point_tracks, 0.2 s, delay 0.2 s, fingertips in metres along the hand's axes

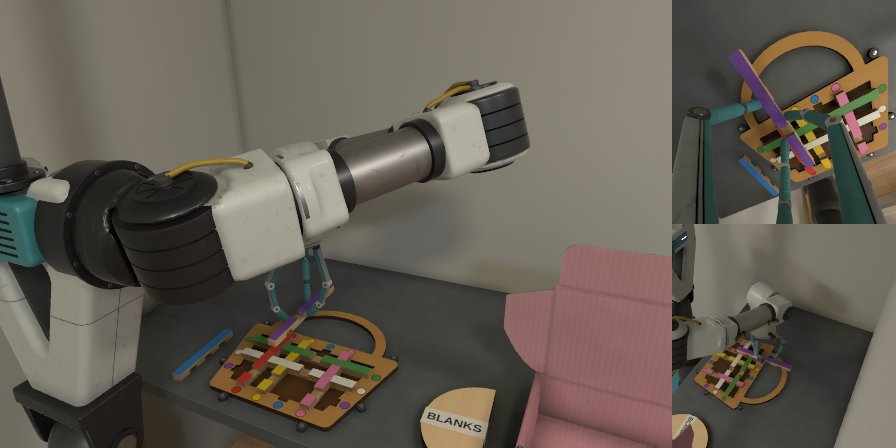R -58 169 984, 5 93 37, 1 37 -93, 50, tips 0 -44 199, 5 3 199, -37 24 199. Camera 583, -5 -93 -37
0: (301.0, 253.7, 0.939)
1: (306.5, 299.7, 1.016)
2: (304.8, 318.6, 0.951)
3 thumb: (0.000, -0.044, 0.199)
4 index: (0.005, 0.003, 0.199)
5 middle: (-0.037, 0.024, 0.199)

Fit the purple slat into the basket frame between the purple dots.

0: (288.9, 271.0, 0.876)
1: (284.9, 324.0, 0.938)
2: (304.5, 334.9, 0.901)
3 thumb: (0.000, -0.042, 0.199)
4 index: (-0.003, -0.002, 0.196)
5 middle: (-0.032, 0.024, 0.199)
